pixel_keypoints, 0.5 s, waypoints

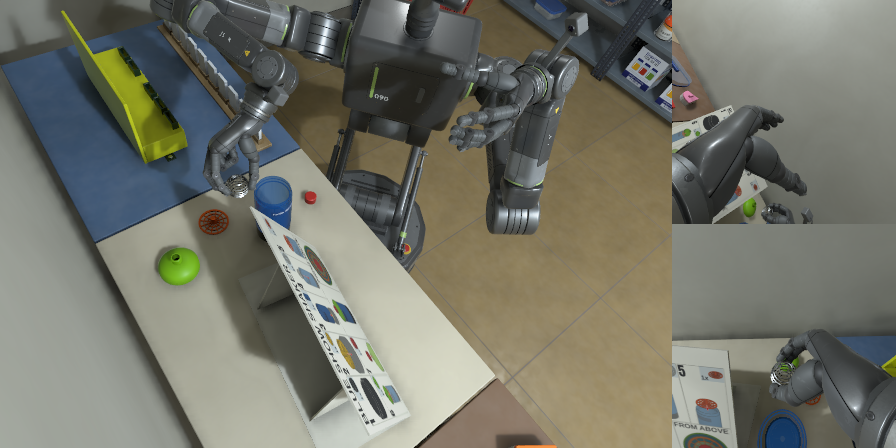R -192 -73 877, 7 92 39, -95 19 -26, 35, tips 15 20 124, 24 67 125, 7 72 125, -10 43 56, -21 42 51. L 170 -184 648, -98 -7 -19, -5 -84 54, 96, tips 15 12 123, 21 -106 124, 4 -106 125, -13 -107 122, -28 -104 102. Base. Camera 1723, 11 -53 -84

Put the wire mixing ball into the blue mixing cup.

R430339560446425554426428561t501512498i499496499m500492498r500499501l500499501 L692322500610268500625350500 B500500500
